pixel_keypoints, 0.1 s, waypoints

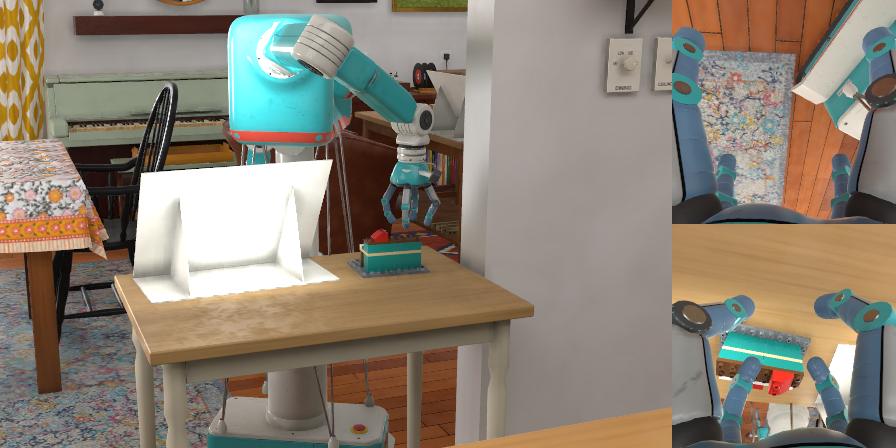R 157 -10 1985, 0 97 23, -97 -6 25, 60, tips 0 -37 123, 37 0 123, 0 37 123, -37 0 123. L -180 214 2846, 7 98 19, 93 1 -38, 126, tips 0 73 123, 73 0 123, 0 -73 123, -73 0 123. Base. Camera 1339, 0 -97 -23

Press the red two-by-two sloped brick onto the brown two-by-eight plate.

R576412496592497495558494496t500500500i501500500m500500500r499500499 L437546500462604500419602500 B501500501
